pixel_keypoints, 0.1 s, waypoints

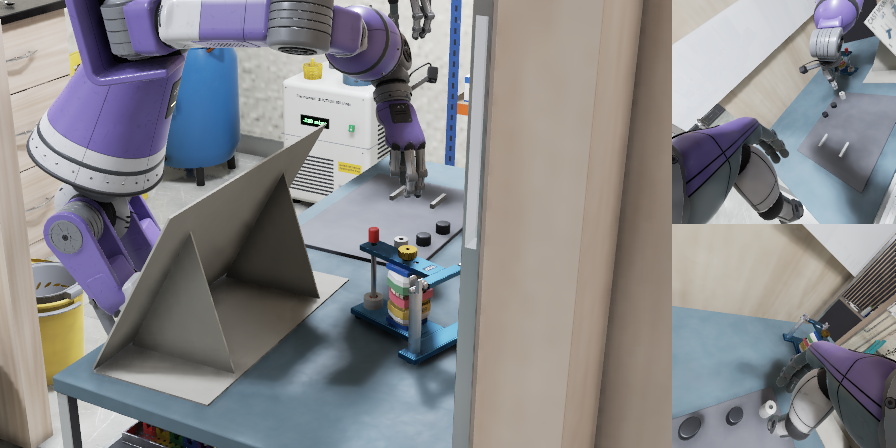R 122 -68 1836, 0 92 39, 20 39 -90, 39, tips 15 20 124, 24 74 126, 7 73 126, -10 41 66. L 140 -387 2151, 0 92 40, -58 -32 74, 58, tips 14 -10 124, 23 -83 126, 6 -83 125, -10 -40 66. Base. Camera 798, 0 -92 -40

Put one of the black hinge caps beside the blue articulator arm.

R573369511566458512576479510t500500500i500500500m500500500r500500500 L571128500556202501583214499t500500500i500499500m500500501r500499499 B500500500
